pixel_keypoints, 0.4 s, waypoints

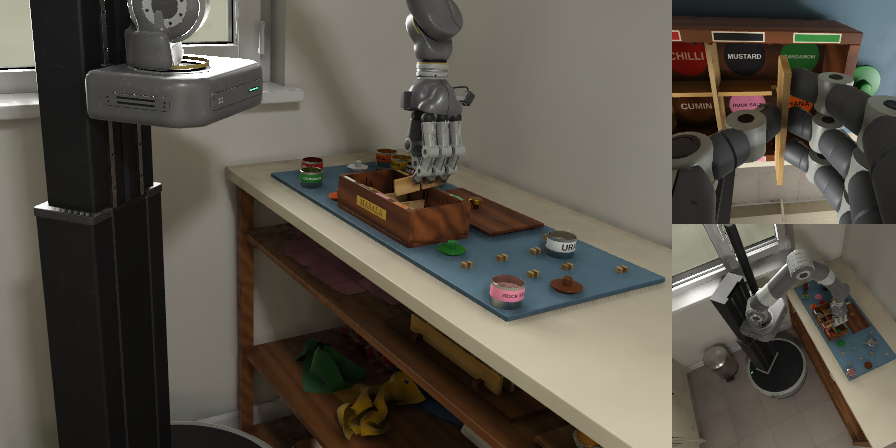R 177 -102 1458, -2 98 21, 48 19 -86, 0, tips 0 -12 175, 30 9 177, 0 9 178, -30 10 177. Base. Camera 516, 4 -94 -33

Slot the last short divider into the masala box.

R595345508587436506593439506t500528484i500487494m500482492r500484493 B500500500
